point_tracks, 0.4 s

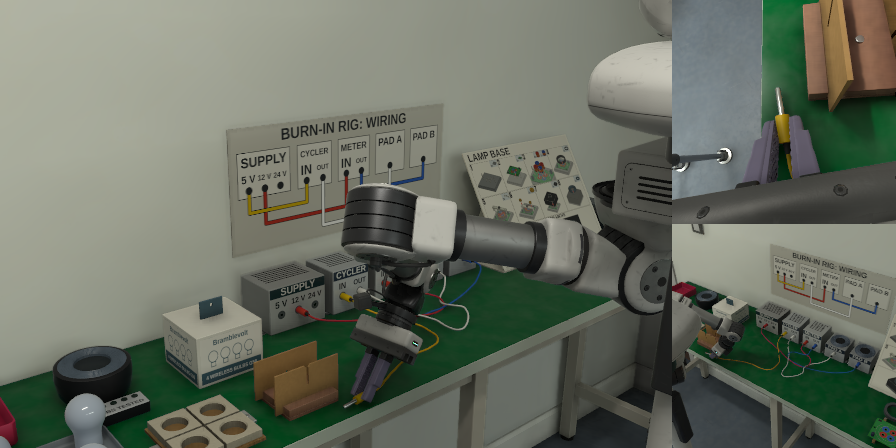R 46 282 1198, -42 89 -20, -74 -20 65, 12. Base. Camera 637, 0 -96 -29
0: (390.8, 325.4, 1.222)
1: (369.6, 394.3, 1.188)
2: (354.8, 387.5, 1.209)
base: (0.000, 0.000, 0.000)

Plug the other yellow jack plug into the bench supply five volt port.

0: (397.3, 317.0, 1.225)
1: (371.2, 383.3, 1.197)
2: (362.6, 379.0, 1.211)
